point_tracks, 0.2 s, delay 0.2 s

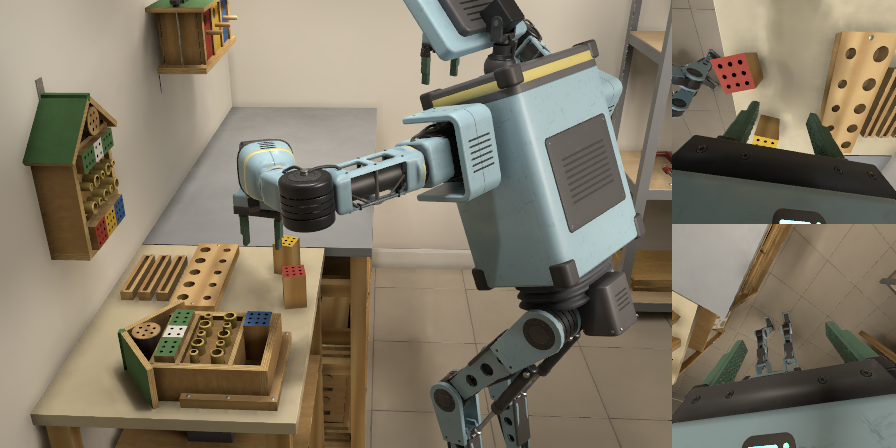R 280 -400 1880, 1 89 45, 72 -32 62, 110. L -168 40 1594, 0 90 45, -96 -12 24, 67. Base. Camera 1665, -1 -89 -45
0: (441.6, 29.3, 1.826)
1: (423.5, 79.2, 1.840)
2: (453.9, 70.2, 1.920)
10: (258.6, 192.4, 1.540)
11: (243.6, 238.2, 1.604)
12: (279.3, 242.8, 1.583)
base: (0.000, 0.000, 0.000)

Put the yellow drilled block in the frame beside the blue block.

0: (441.6, 29.4, 1.826)
1: (423.5, 79.3, 1.840)
2: (453.9, 70.3, 1.920)
10: (278.5, 179.7, 1.618)
11: (264.1, 223.5, 1.684)
12: (297.7, 228.2, 1.660)
